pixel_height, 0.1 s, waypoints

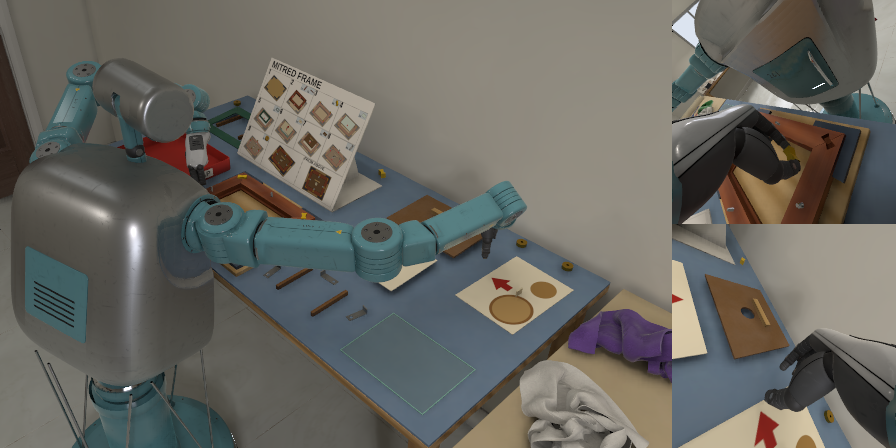R 345 900 1176, 0 100 4, 25 -4 97, 23, tips 15 20 125, 15 73 126, 7 44 74. L -349 896 1414, -1 100 0, -23 0 97, 10, tips 16 -29 124, 16 -63 125, 7 -45 63. Base. Camera 973, 0 58 81, 100 0 0

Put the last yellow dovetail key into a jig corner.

R485244074499499500501t500500500i500500500m500500499 L197186077500499500490t501488497i502512497m500501500 B489486602
